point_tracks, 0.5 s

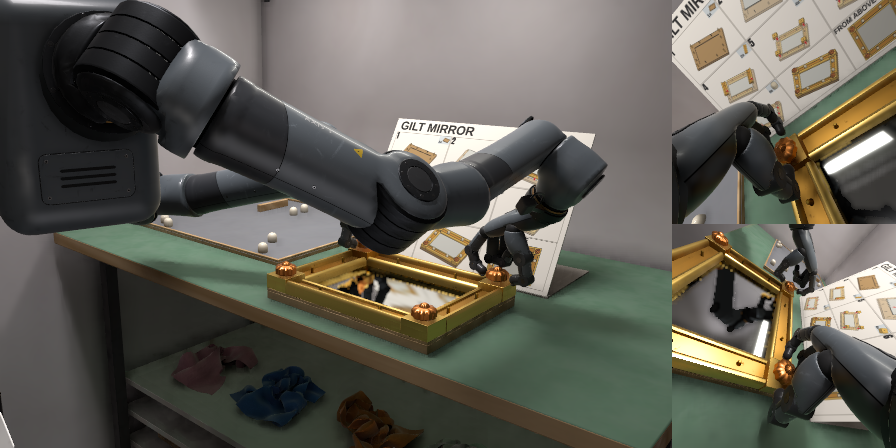R 263 90 1057, -2 97 25, -53 -23 82, 28, tips 17 16 108, 27 77 109, 6 44 75, -13 40 66. L 52 39 1238, 1 97 25, -65 20 -74, 28, tips 17 -16 108, 27 -77 109, 6 -44 75, -13 -40 67. Base. Camera 393, 1 -97 -25
0: (505.3, 206.1, 1.027)
1: (509.9, 283.3, 1.038)
2: (487.9, 274.4, 1.077)
3: (0.017, 0.016, 0.108)
4: (0.027, 0.077, 0.109)
5: (0.006, 0.044, 0.075)
6: (-0.013, 0.040, 0.066)
10: (362.7, 180.9, 1.208)
11: (354.4, 246.5, 1.220)
12: (370.2, 240.9, 1.256)
13: (0.017, -0.016, 0.108)
14: (0.027, -0.077, 0.109)
15: (0.006, -0.044, 0.075)
16: (-0.013, -0.040, 0.067)
base: (0.000, 0.000, 0.000)

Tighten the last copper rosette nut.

0: (506.2, 206.4, 1.025)
1: (507.8, 282.5, 1.041)
2: (491.8, 276.1, 1.070)
3: (0.017, 0.026, 0.108)
4: (0.026, 0.067, 0.109)
5: (0.006, 0.044, 0.074)
10: (362.7, 180.8, 1.208)
11: (356.7, 245.6, 1.225)
12: (368.1, 241.6, 1.251)
13: (0.017, -0.026, 0.108)
14: (0.026, -0.067, 0.109)
15: (0.006, -0.044, 0.074)
16: (-0.013, -0.040, 0.066)
